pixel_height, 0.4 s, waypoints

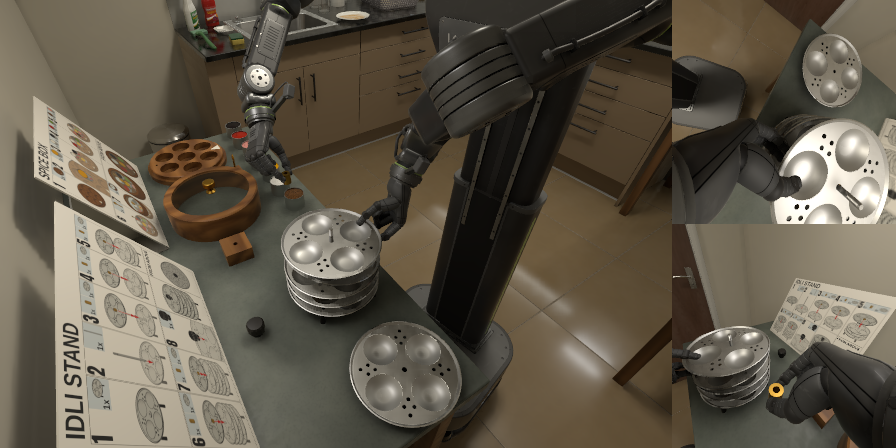R -122 447 656, 51 82 -26, -45 0 -90, 8, tips 14 22 104, 15 47 106, 5 38 53, -8 36 47, -18 35 43. L 47 502 546, -87 34 -34, -42 -89 18, 26, tips 13 -20 104, 20 -59 105, 5 -59 105, -9 -33 55, -19 -34 48. Base. Camera 632, -2 67 75, 100 2 0

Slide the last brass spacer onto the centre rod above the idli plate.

R282175184500500500492t500512497i501487495m500500500r500499501l500500500 L370224133500500500501t500500500i500500500m500498501r500500499l501500501 B500500500
